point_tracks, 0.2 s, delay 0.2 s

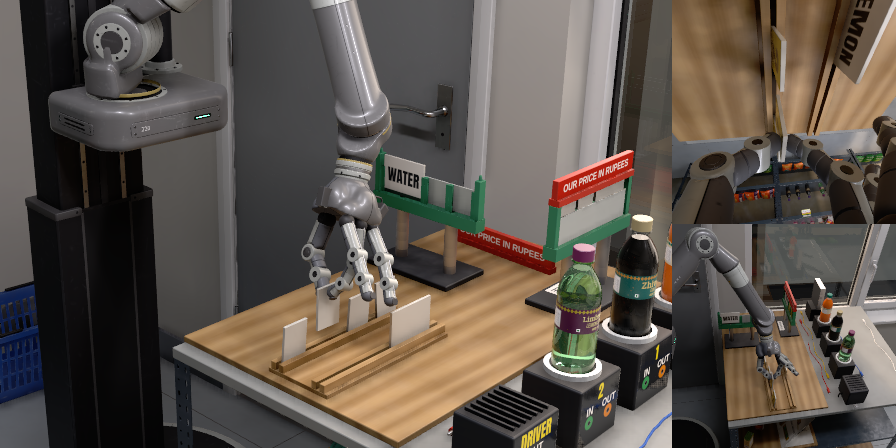R -9 99 1790, -20 98 -3, 72 12 -69, 1, tips 0 -15 176, 30 105 171, 0 9 178, -30 110 169. Base. Camera 865, 1 -93 -36
0: (343.8, 211.4, 1.794)
1: (324.8, 282.7, 1.797)
2: (333.9, 284.8, 1.782)
3: (0.000, -0.015, 0.176)
4: (0.030, 0.105, 0.171)
5: (0.000, 0.009, 0.178)
6: (-0.030, 0.110, 0.169)
base: (0.000, 0.000, 0.000)

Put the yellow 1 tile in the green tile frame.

0: (344.1, 209.0, 1.792)
1: (325.1, 280.4, 1.795)
2: (333.9, 282.4, 1.781)
3: (0.000, -0.010, 0.174)
4: (0.030, 0.100, 0.173)
5: (0.000, 0.003, 0.175)
6: (-0.030, 0.110, 0.168)
